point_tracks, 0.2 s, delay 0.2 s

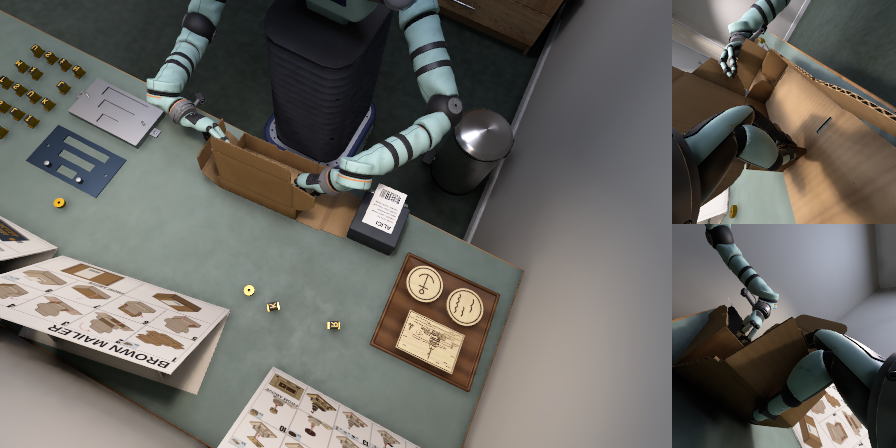R -282 -179 1049, 40 80 44, 63 10 -77, 81, tips 13 -11 103, 17 90 104, 3 89 105. L -79 -67 1078, -20 50 84, 93 36 1, 0, tips 12 -32 103, 17 -40 105, 1 -43 104. Base. Camera 1022, 8 -35 -93
0: (194.3, 106.0, 0.996)
1: (212.7, 151.3, 1.088)
2: (229.9, 150.2, 1.011)
3: (0.013, -0.011, 0.103)
4: (0.017, 0.090, 0.104)
5: (0.003, 0.089, 0.105)
10: (311.1, 167.7, 0.977)
11: (307.6, 198.0, 1.078)
12: (300.3, 195.2, 1.078)
13: (0.012, -0.032, 0.103)
14: (0.017, -0.040, 0.105)
15: (0.001, -0.043, 0.104)
base: (0.000, 0.000, 0.000)

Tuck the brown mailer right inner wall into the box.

0: (194.5, 105.9, 0.996)
1: (212.8, 151.2, 1.088)
2: (230.1, 150.1, 1.010)
10: (309.8, 169.0, 0.965)
11: (306.5, 199.4, 1.067)
12: (299.0, 196.6, 1.066)
13: (0.017, -0.062, 0.087)
14: (0.016, -0.018, 0.091)
15: (0.005, -0.033, 0.099)
